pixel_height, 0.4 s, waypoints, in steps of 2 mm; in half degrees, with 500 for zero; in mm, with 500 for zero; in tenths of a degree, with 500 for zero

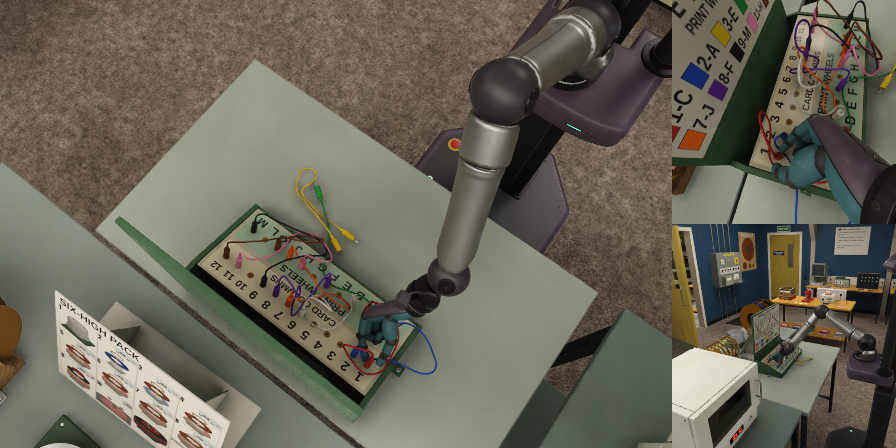R 65 1251 151, -17 54 -83, -77 45 45, 10, tips 15 30 125, 15 64 125, 7 44 74, -10 41 65, -22 39 61. Base. Camera 2192, -1 95 32, 100 1 0

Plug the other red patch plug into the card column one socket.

R372353474500499499499t500500500i500500500m500499499r500499501l500500499 B500500500
